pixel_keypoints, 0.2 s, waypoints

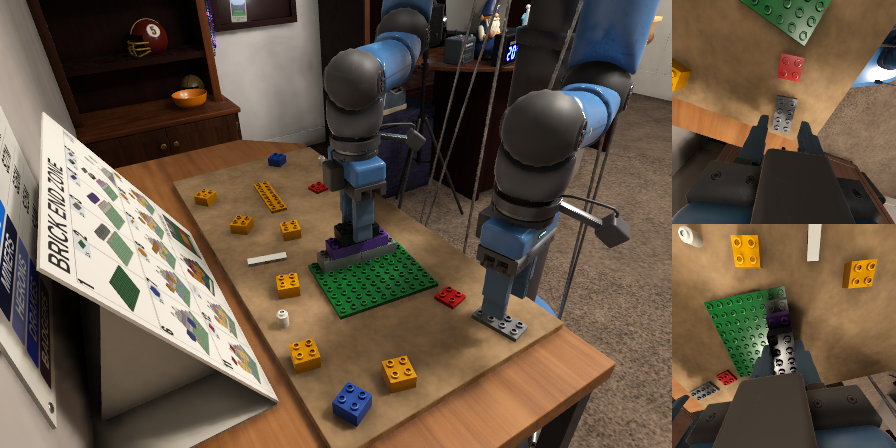R 32 4 677, 4 84 54, -40 -48 78, 30. L 216 92 556, 4 84 54, 72 -40 56, 43. Base. Camera 446, -4 -84 -54

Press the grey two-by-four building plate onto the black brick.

R518412514522521531517512495 L684488500 B500500500
